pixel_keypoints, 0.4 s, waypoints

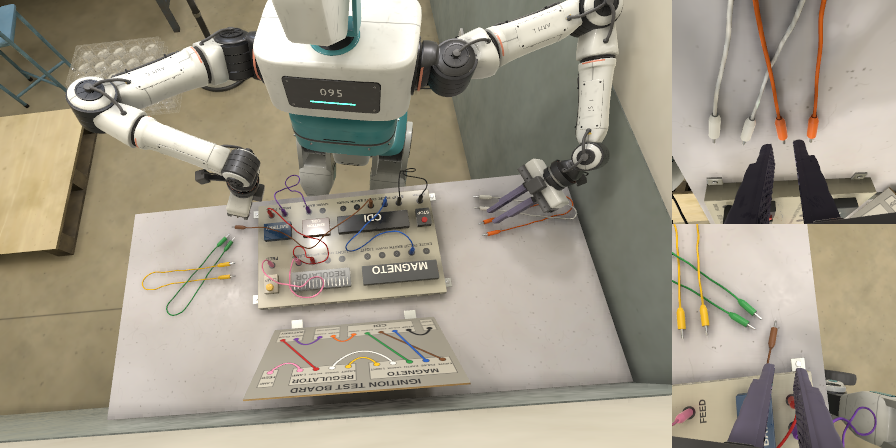R -238 -42 987, -19 27 94, 16 -94 30, 21. L 435 -26 1015, -52 48 71, 31 87 -37, 21. Base. Camera 1017, -9 -36 -93

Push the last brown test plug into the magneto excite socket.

R402470557394501544399480545 L696448500 B500500500
